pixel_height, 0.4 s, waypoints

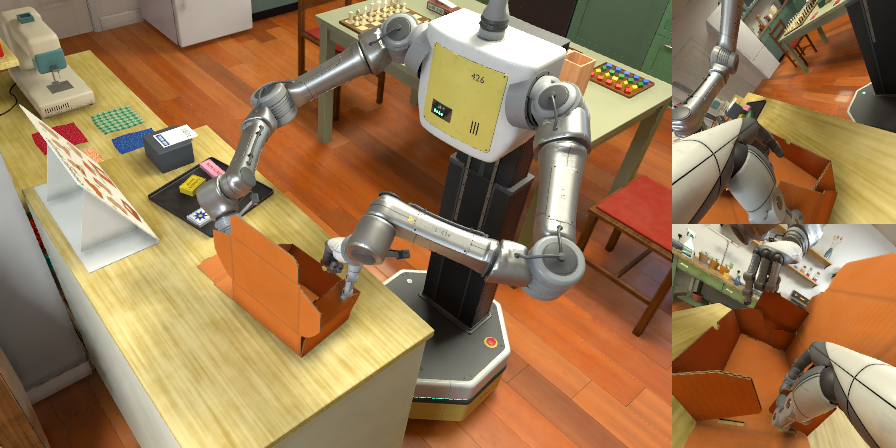R -146 1058 957, 20 96 -18, 44 -25 -86, 0, tips 19 44 122, 20 60 123, 7 49 67, -11 47 59. L 44 978 896, -16 98 -9, 31 -4 -95, 52, tips 11 -2 132, 16 -95 135, 7 -47 80, -11 -44 72. Camera 1096, 3 67 74, 100 -4 0

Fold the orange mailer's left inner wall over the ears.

R259284025503500496501t501514494i502487492m500500501r500499501 L343281109483528496502t500501501i500496500m500500501r500500500
